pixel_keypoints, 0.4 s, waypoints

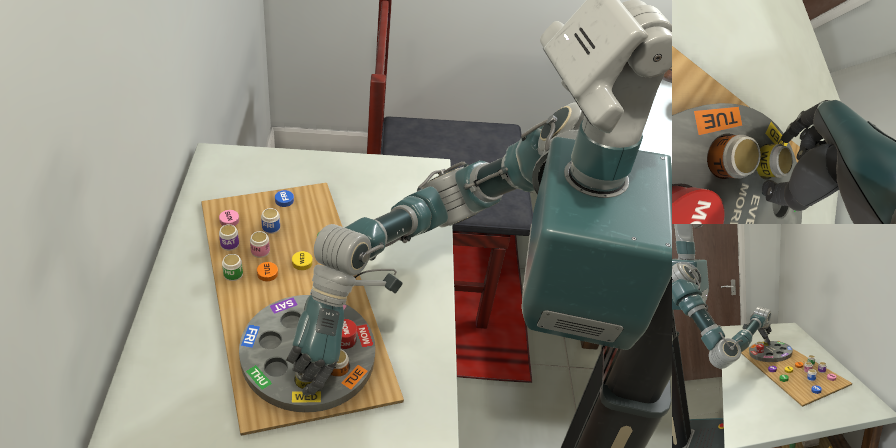R -48 249 1265, -39 68 62, 4 69 -72, 33, tips 15 14 124, 15 80 125, 6 44 68, -10 41 60, -22 40 54. Base. Camera 1110, 1 -72 -69

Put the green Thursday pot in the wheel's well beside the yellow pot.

R493622488466665492465708489t500500500i500501500m500500505r500499506l501499505 B500500500
